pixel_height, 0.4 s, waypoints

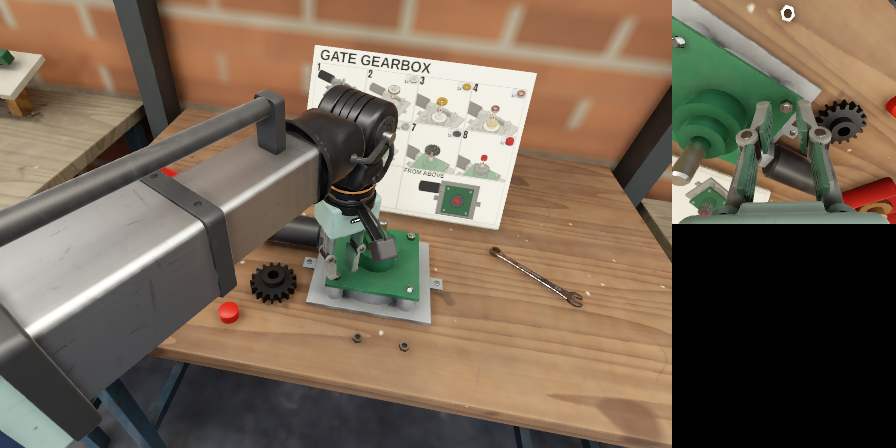R 35 427 377, 0 100 0, -89 0 -46, 24. Base. Camera 512, 4 68 74, 100 -6 0

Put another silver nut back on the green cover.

R383294081500390500500 B500500500
